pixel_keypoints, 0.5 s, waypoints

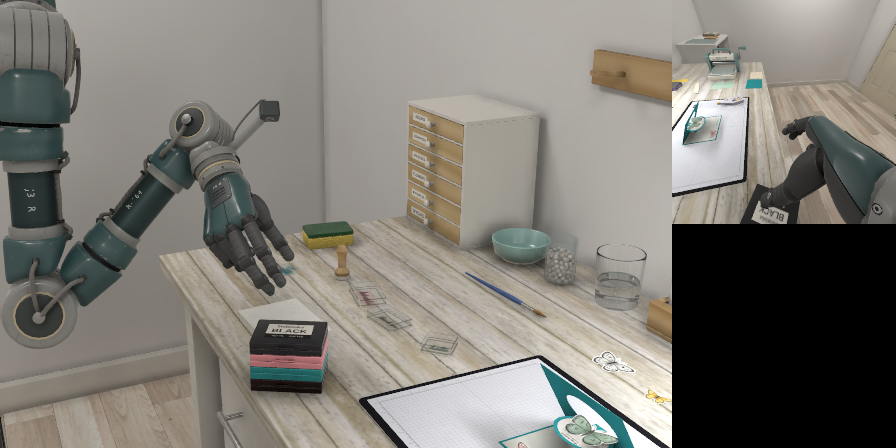R -73 55 1078, 56 81 19, -10 29 -95, 93, tips 16 -7 124, 24 101 125, 6 101 125, -10 40 66, -21 39 60. Camera 605, -1 -94 -33

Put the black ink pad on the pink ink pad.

done
